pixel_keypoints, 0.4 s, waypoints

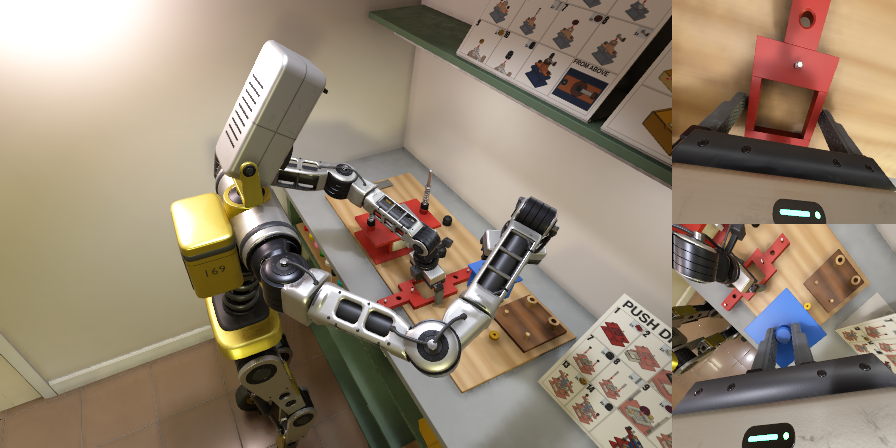R 353 95 908, 3 51 86, 99 8 -8, 21. L 273 187 1235, 19 68 71, 41 60 -68, 102. Base. Camera 987, 0 -75 -66

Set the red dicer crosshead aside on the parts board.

R678525499651562499667563499 L592536470605597472581554473
